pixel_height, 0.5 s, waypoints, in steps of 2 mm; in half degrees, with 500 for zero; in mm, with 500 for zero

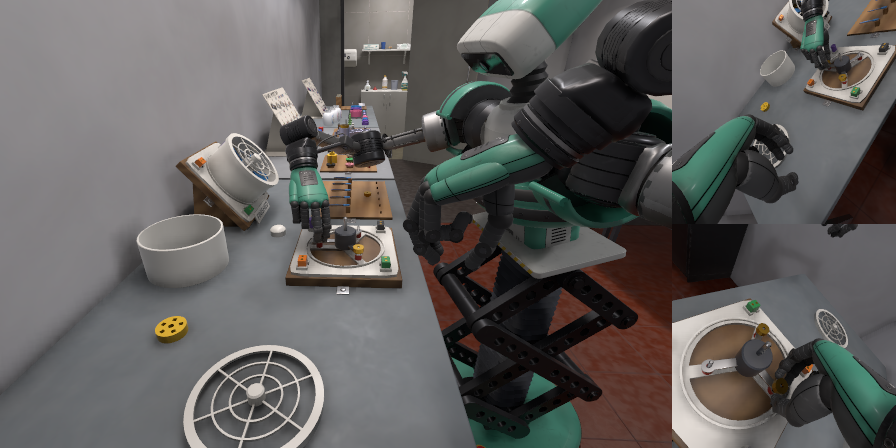R -42 329 641, 0 100 0, 24 0 -97, 19, tips 15 31 123, 24 65 125, 6 64 125, -10 40 64, -21 39 58. L 125 188 314, 0 100 1, 87 0 -49, 24, tips 15 -27 124, 24 -67 125, 6 -66 125, -10 -41 66, -21 -39 60. Camera 1237, -1 43 90, 100 1 0

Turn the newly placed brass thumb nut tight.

R318232454499496500481t503526491i498485496m499487494r500500496l500500497 L453252524500500500501t500501500m500500500l500500500
